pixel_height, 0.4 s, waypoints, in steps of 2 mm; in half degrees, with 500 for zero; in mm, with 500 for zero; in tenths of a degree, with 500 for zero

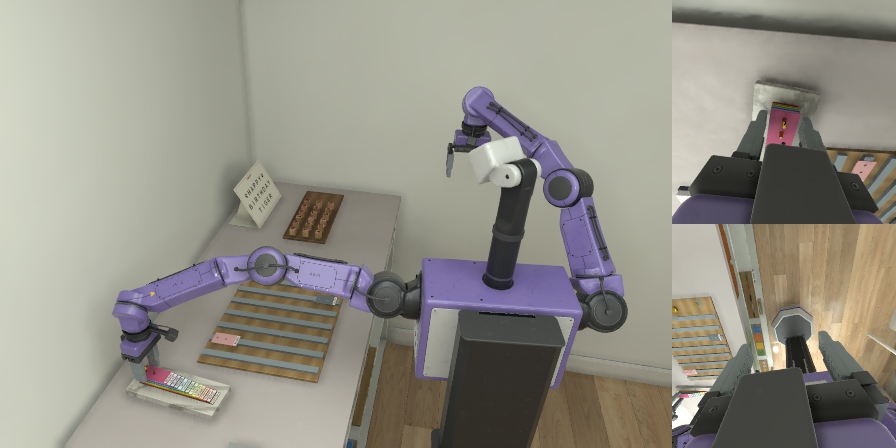R 386 729 1431, 0 100 0, 100 0 -9, 94. L -474 1090 1011, 0 100 0, 32 0 95, 47. Base. Camera 1998, 1 54 84, 100 -1 0

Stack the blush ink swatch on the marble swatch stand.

R466172634 L146364460500500500500 B500500500
